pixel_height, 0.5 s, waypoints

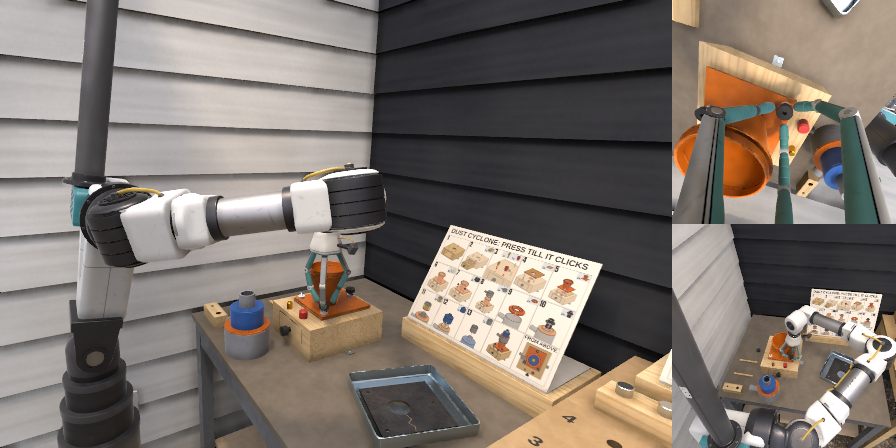R -13 440 1028, 1 100 9, -91 4 -42, 34, tips 0 -23 199, 20 12 199, -21 12 199. Base. Camera 579, 1 22 98, 100 -4 0

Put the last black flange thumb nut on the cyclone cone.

R321267232498500501536t500481501i516509501m485508500 B500500500
